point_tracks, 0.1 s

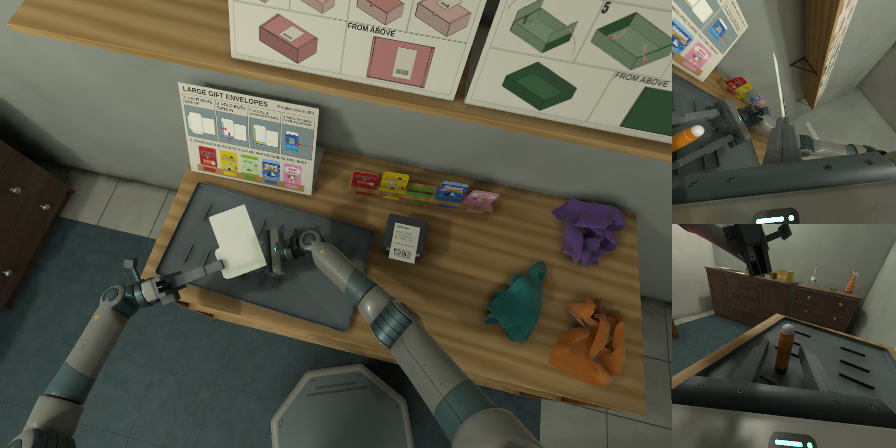R -313 111 1114, -96 20 19, -12 -93 35, 55. L -291 103 928, 94 -35 3, 2 -2 -100, 0. Base. Camera 1131, 1 -36 -93
0: (267.4, 252.5, 1.091)
1: (230.6, 272.3, 1.101)
2: (229.9, 248.0, 1.128)
10: (172.5, 281.5, 0.924)
11: (217.0, 264.7, 0.918)
12: (219.3, 264.0, 0.938)
base: (0.000, 0.000, 0.000)

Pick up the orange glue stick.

0: (267.3, 252.5, 1.091)
1: (230.4, 265.7, 1.108)
2: (230.1, 254.3, 1.120)
10: (172.4, 281.5, 0.924)
11: (216.9, 264.8, 0.918)
12: (219.2, 264.0, 0.938)
